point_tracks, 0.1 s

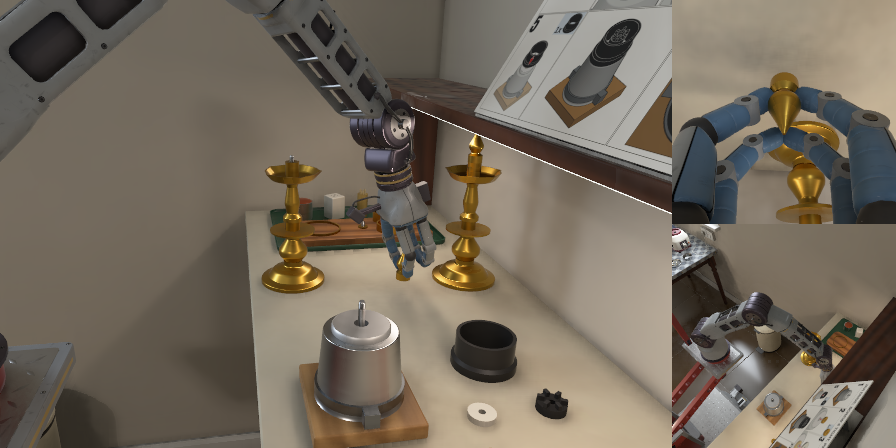R 134 67 930, 25 88 40, -31 -32 89, 14, tips 19 -14 147, 18 16 146, -18 5 143, -18 -7 144. Base. Camera 426, 2 -94 -33
0: (398.1, 199.2, 0.882)
1: (416.3, 265.2, 0.915)
2: (407.7, 257.8, 0.945)
3: (0.019, -0.014, 0.147)
4: (0.018, 0.016, 0.146)
5: (-0.018, 0.005, 0.143)
6: (-0.018, -0.007, 0.144)
base: (0.000, 0.000, 0.000)

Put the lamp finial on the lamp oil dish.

0: (398.1, 199.1, 0.882)
1: (414.5, 263.5, 0.921)
2: (409.5, 259.1, 0.939)
3: (0.019, -0.002, 0.142)
4: (0.018, -0.002, 0.139)
5: (-0.018, -0.004, 0.139)
6: (-0.018, 0.002, 0.140)
